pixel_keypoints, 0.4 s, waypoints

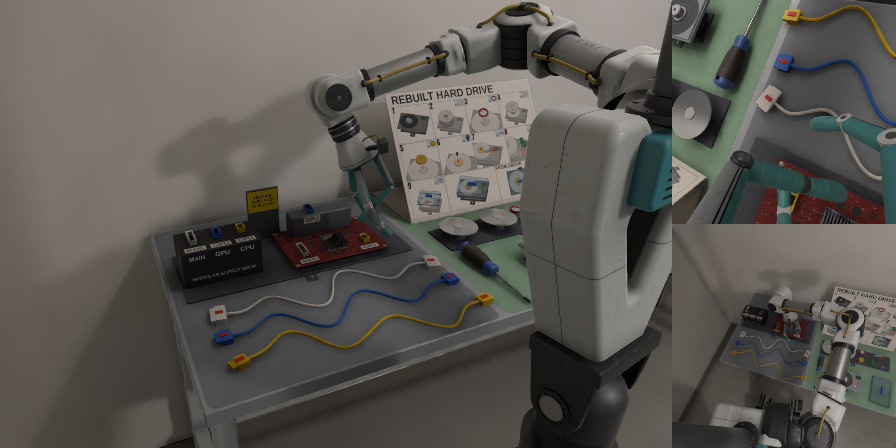R 115 -4 1103, 45 82 34, -87 49 -3, 74, tips 0 53 154, 33 19 200, -33 19 200. Base. Camera 607, 1 -89 -47

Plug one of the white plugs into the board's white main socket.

R531405504580446506548483524t500500500i500500500m500500500 B500500500
